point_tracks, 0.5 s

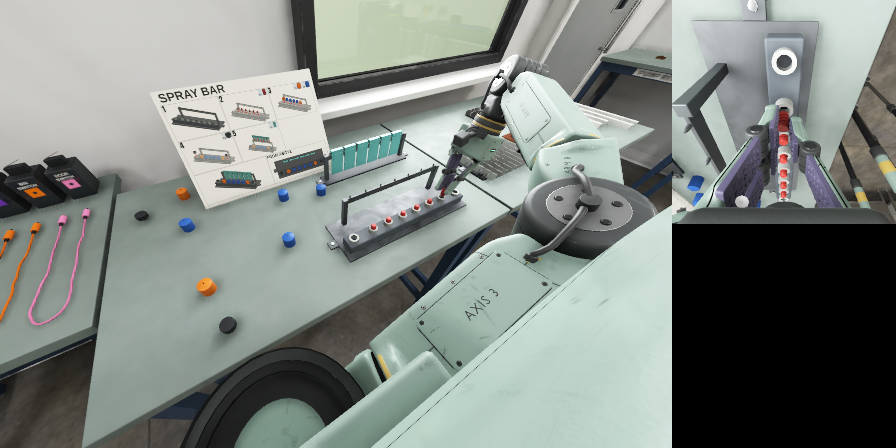R 294 -100 592, -25 74 62, 49 65 -58, 10. Base. Camera 454, 0 -67 -74
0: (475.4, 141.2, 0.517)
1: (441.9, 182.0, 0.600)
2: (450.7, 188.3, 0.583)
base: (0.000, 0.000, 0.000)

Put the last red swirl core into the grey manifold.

0: (472.5, 146.9, 0.528)
1: (438.3, 185.1, 0.615)
2: (450.4, 194.0, 0.590)
